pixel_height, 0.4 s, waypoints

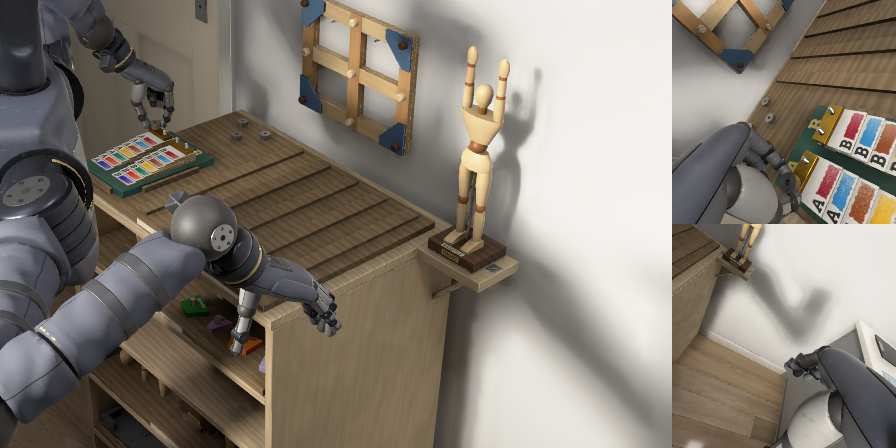R -41 852 1114, 0 100 0, 84 0 55, 96, tips 15 -12 123, 21 106 124, 4 106 125, -13 107 122, -28 104 102. L -328 1033 2041, 0 100 1, -98 0 -19, 8, tips 16 -30 124, 15 -61 125, 7 -45 63, -10 -42 57, -22 -42 51. Base. Camera 1109, 2 53 85, 100 -4 0

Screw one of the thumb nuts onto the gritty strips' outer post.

R278332257500500500500 L155121075499601500492t501480493i503519493m500500500r500500500l500500499 B500500500
